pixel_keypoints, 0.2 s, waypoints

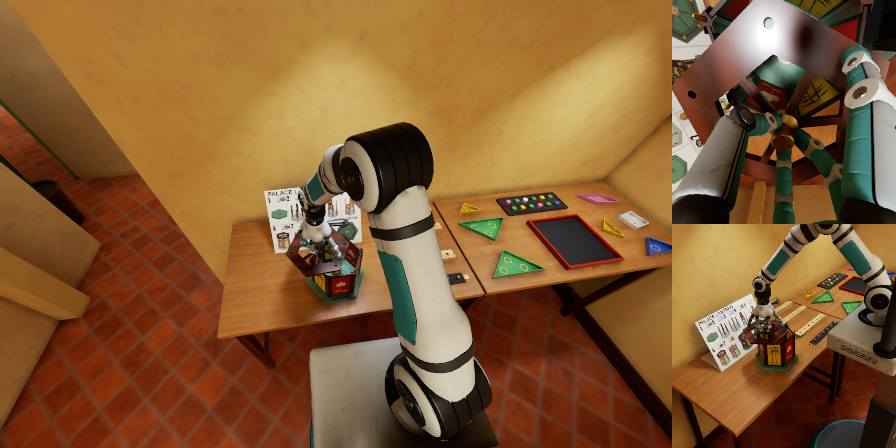R -68 82 907, -1 64 77, -75 50 -43, 16, tips 0 -17 146, 89 -29 145, 9 12 146, -9 12 146, -89 -29 145. Base. Camera 1816, 0 -64 -76

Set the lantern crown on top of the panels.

R492499500494529496490534503t500523485i500500500m489484488r510483488l500500500 B500500500
